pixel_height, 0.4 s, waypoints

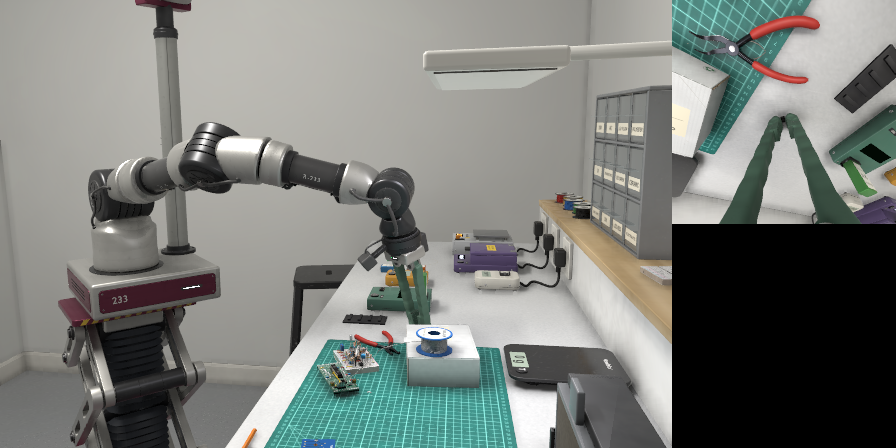R 148 371 1067, 21 96 16, -60 0 80, 6. Camera 390, 0 17 99, 100 2 0

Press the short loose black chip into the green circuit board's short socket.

R419319027500500500498
